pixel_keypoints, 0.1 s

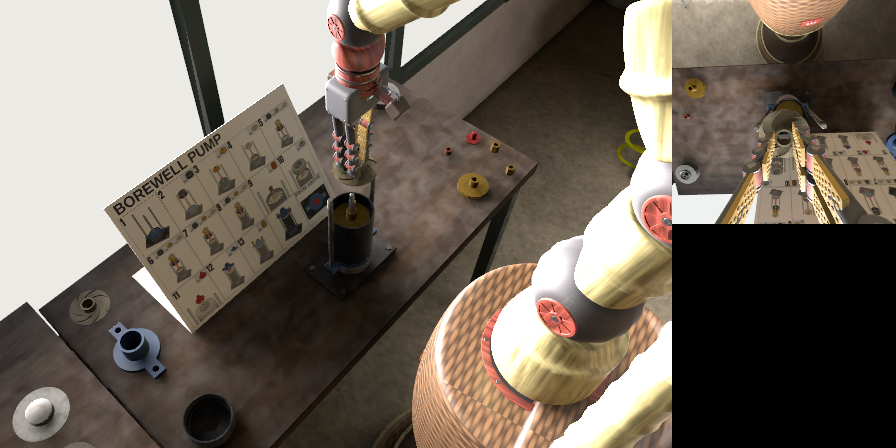R 33 -112 1016, 1 58 81, -67 61 -43, 25. Base. Camera 1060, -1 -59 -81

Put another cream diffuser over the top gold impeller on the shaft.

R517346518519417511512426521
